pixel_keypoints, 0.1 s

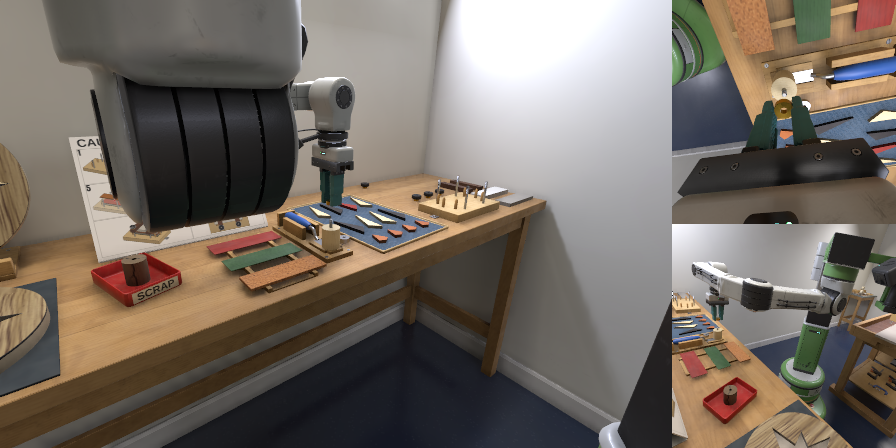R -10 -58 804, -2 94 35, -61 -29 74, 23. Base. Camera 367, 2 -94 -35

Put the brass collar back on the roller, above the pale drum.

R494387505497466514492464493 B500500500
